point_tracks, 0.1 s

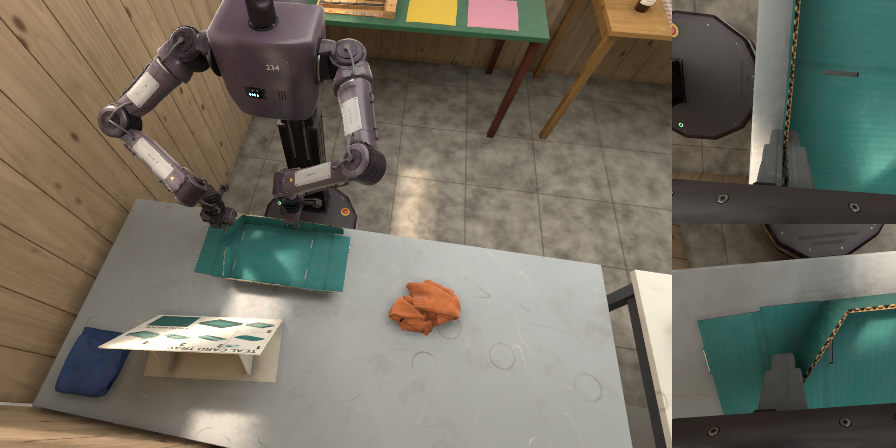R -401 15 1354, 3 48 88, 99 13 -11, 0. L -144 0 1354, 3 51 86, -15 85 -50, 2. Base. Camera 1231, -3 -47 -88
0: (215.6, 210.5, 1.249)
1: (223.3, 226.6, 1.355)
2: (228.5, 227.4, 1.353)
10: (291.8, 205.2, 1.251)
11: (295.3, 225.6, 1.349)
12: (296.6, 220.4, 1.360)
base: (0.000, 0.000, 0.000)

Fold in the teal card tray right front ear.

0: (220.2, 214.6, 1.240)
1: (227.4, 230.5, 1.347)
2: (232.8, 231.3, 1.345)
10: (292.0, 205.3, 1.252)
11: (295.4, 225.6, 1.350)
12: (296.7, 220.4, 1.361)
